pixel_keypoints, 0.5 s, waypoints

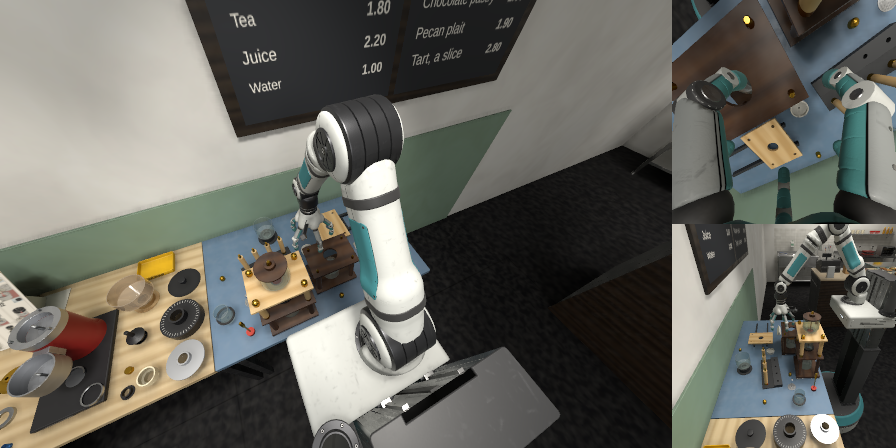R -98 45 891, -2 64 77, -49 -67 55, 138, tips 0 -76 146, 74 -24 147, 46 63 147, -46 63 147, -74 -24 147. Base. Head -25 52. Camera 972, 0 -62 -79

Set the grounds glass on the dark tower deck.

R436487469452532490435503458t500511500i479506500m487483500r513483500l520507500 B500500500
